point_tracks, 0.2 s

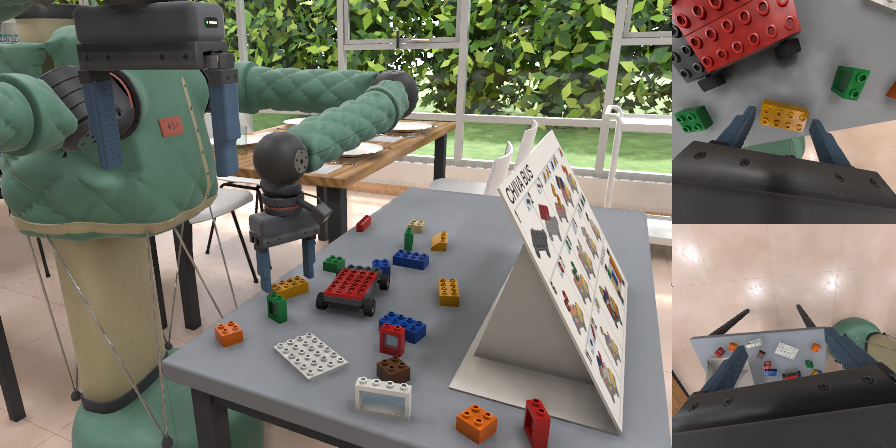R -146 -57 455, 2 95 32, -94 -9 32, 107. L -83 93 917, 3 95 32, -80 21 -56, 75. Base. Camera 1154, -2 -95 -32
0: (146.5, 5.4, 0.416)
1: (230.8, 159.9, 0.434)
2: (105.4, 152.7, 0.475)
10: (282.9, 210.4, 0.878)
11: (262.7, 284.0, 0.890)
12: (309.6, 269.2, 0.944)
base: (0.000, 0.000, 0.000)

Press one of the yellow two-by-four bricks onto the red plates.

0: (146.7, 5.5, 0.416)
1: (231.0, 160.0, 0.434)
2: (105.6, 152.8, 0.475)
10: (283.1, 210.2, 0.879)
11: (270.7, 281.4, 0.899)
12: (302.8, 271.3, 0.936)
